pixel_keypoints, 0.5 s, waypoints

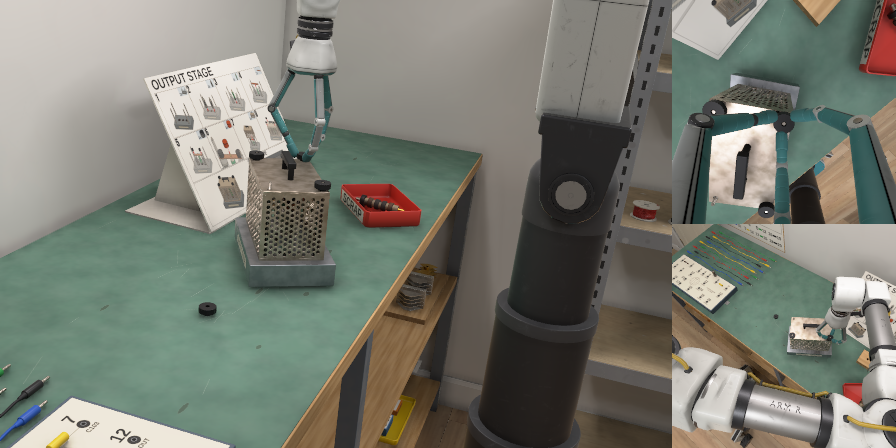R -56 -124 1391, -10 93 36, 99 13 -7, 18, tips 0 -15 197, 13 7 198, -16 6 198. Base. Camera 560, 9 -93 -36

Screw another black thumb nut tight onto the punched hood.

R474293499468391506470397492t500519493i469489486m531486486
